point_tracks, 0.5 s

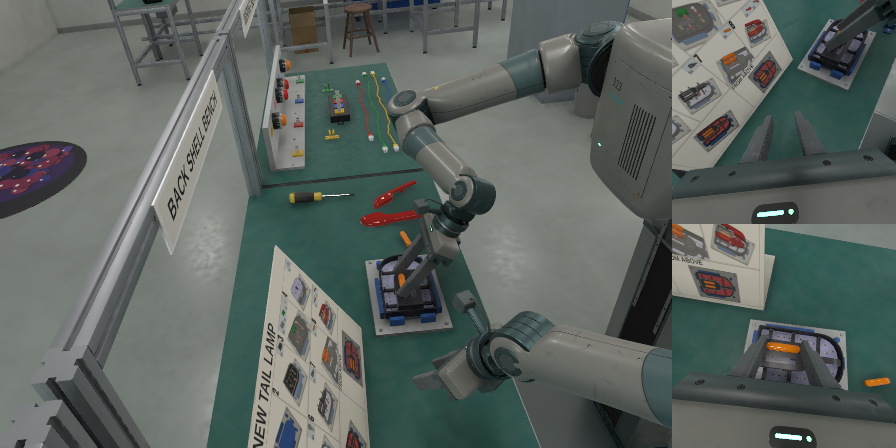R 149 127 1096, -47 72 52, -3 -60 80, 62. L 165 261 849, -31 40 86, 75 -45 48, 40. Base. Camera 1705, -10 -79 -60
0: (431.4, 242.2, 1.034)
1: (403.6, 292.2, 1.063)
2: (398.6, 267.0, 1.129)
10: (466.7, 361.8, 0.745)
11: (440.7, 362.6, 0.863)
12: (418.1, 383.1, 0.834)
base: (0.000, 0.000, 0.000)

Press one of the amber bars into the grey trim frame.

0: (431.5, 245.1, 1.037)
1: (403.6, 294.0, 1.069)
2: (398.9, 270.3, 1.131)
10: (466.7, 361.9, 0.745)
11: (440.7, 362.6, 0.863)
12: (418.1, 383.1, 0.834)
